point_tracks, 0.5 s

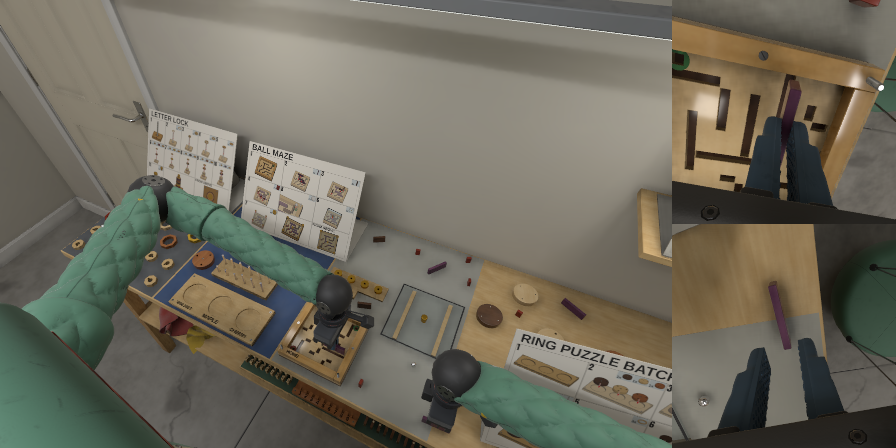R 224 415 832, 3 69 72, -41 67 -62, 23. L -8 307 979, 0 73 69, -46 61 -65, 7. Base. Camera 989, -4 -68 -73
0: (447.0, 391.8, 0.745)
1: (439.4, 402.3, 0.846)
2: (434.7, 421.5, 0.819)
10: (331.9, 316.0, 0.897)
11: (329.5, 346.1, 0.971)
12: (334.3, 337.7, 0.988)
base: (0.000, 0.000, 0.000)

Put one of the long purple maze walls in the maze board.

0: (445.9, 397.6, 0.770)
1: (438.6, 407.2, 0.870)
2: (434.0, 425.9, 0.844)
10: (331.2, 321.2, 0.912)
11: (329.5, 349.1, 0.989)
12: (333.0, 342.8, 1.002)
